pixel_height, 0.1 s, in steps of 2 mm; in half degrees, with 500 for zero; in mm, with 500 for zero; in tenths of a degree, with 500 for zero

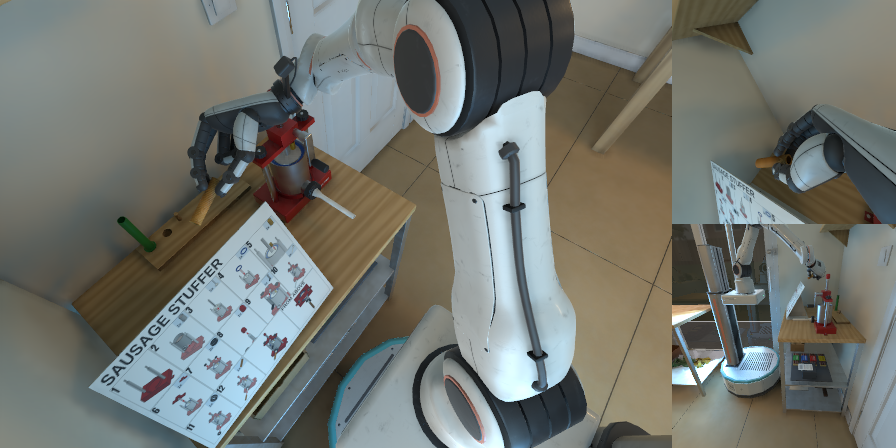R -249 514 401, -31 54 -78, -93 -1 37, 11, tips 22 51 176, 33 83 177, 8 85 177, -14 61 79, -31 60 72. Base. Camera 1614, -4 86 52, 100 5 0

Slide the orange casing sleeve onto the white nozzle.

R243178554479518485489t500511497i500496499m500493497r500500500l501500500
